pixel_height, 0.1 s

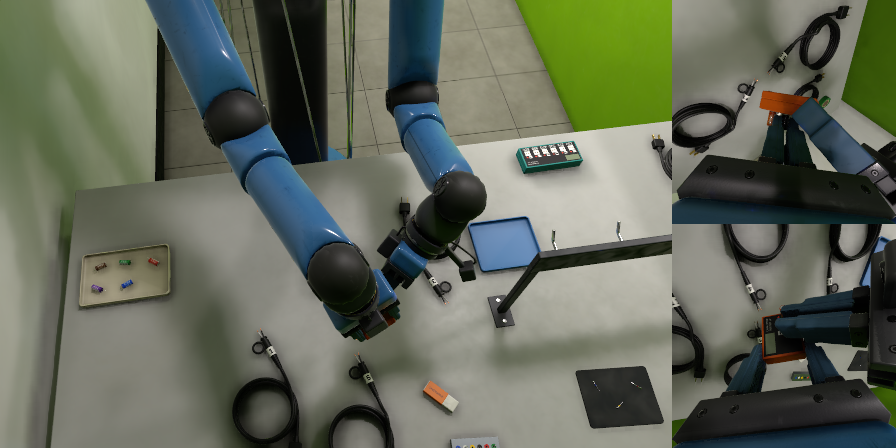R 67 830 286, 27 96 6, 84 -27 47, 54. L 67 837 327, -52 75 -41, -31 -61 -73, 9. Base. Camera 991, 1 87 49, 100 -1 0

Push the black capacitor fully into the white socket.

R373318162502499501490 L374298152500499499491 B500500501
